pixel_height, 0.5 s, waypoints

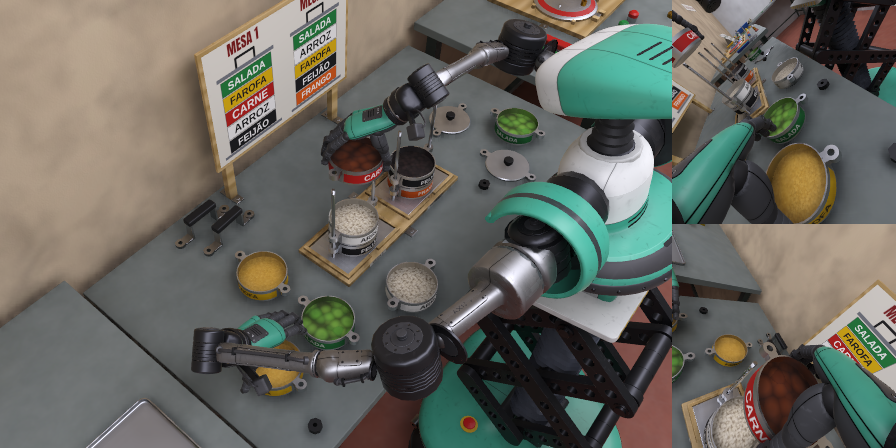R 44 937 950, -10 99 -2, -99 -10 7, 96, tips 15 -11 122, 21 110 120, 4 108 125, -13 106 122, -28 104 102. L -113 1137 619, 6 100 7, -65 9 -76, 96, tips 15 31 112, 21 -124 112, 4 -125 113, -13 -125 110, -29 -119 90. Base. Camera 1201, 0 76 65, 100 0 0

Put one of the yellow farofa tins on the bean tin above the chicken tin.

R355167252502502500495t497508501i499494502m501490501r502493502l500501500 L274363051t500501500i500499500m500500500r500500501l500499499 B500500500
